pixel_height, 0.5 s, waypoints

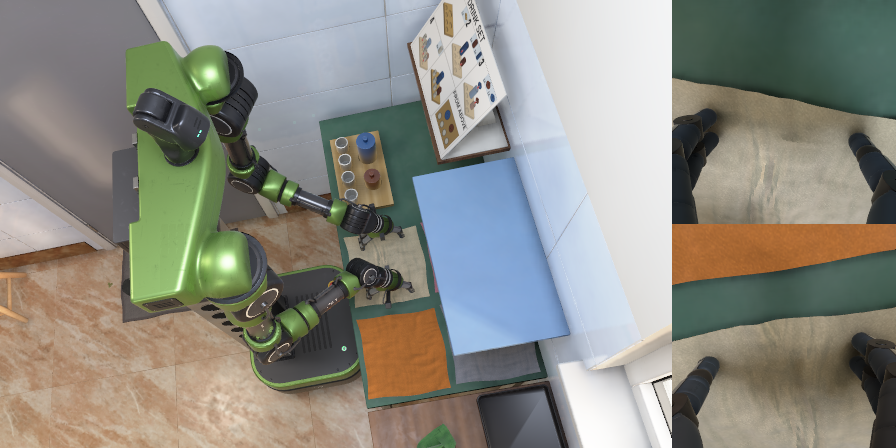R -63 1809 520, 0 100 0, -100 0 -6, 120, tips 0 -69 146, 12 68 147, -12 68 147. L -84 1810 701, 0 100 1, 98 0 21, 120, tips 0 69 145, 12 -68 147, -12 -68 147. Base. Camera 1825, -12 91 39, 99 13 0

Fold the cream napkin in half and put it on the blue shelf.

R389291012500500500499t500500500i500500500m500500500 L381239012500500500501t500500501m500500500 B500500500
